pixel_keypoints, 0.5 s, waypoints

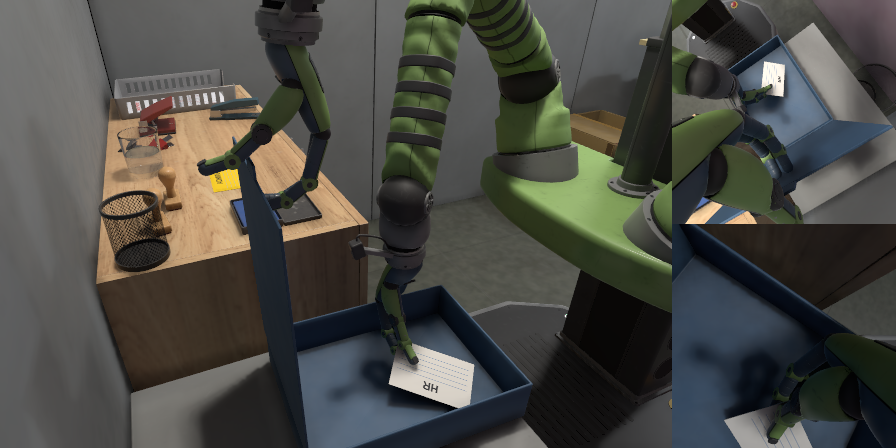R 116 206 738, 25 95 -17, -24 23 94, 0, tips 14 33 146, 23 48 144, 6 48 144. L -101 -45 498, -64 75 17, -69 -46 -55, 62, tips 16 -2 145, 23 -79 144, 6 -79 144. Camera 610, -2 -86 -51

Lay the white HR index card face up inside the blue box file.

R559599475576712502568705514t500494501i500506500m500506500 L475302500375407503433462498t500500500i500500500m500500500
